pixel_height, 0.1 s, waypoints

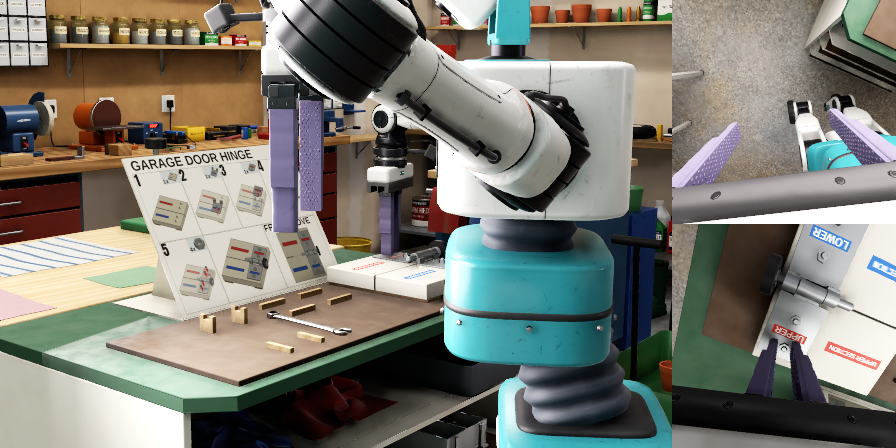R 108 375 1934, 0 100 0, -44 0 -90, 19. L -38 153 1000, 0 100 0, 16 0 99, 128. Base. Camera 437, 0 17 99, 100 0 0

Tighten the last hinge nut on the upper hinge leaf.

R389246062500438500500 L298208283 B500500500
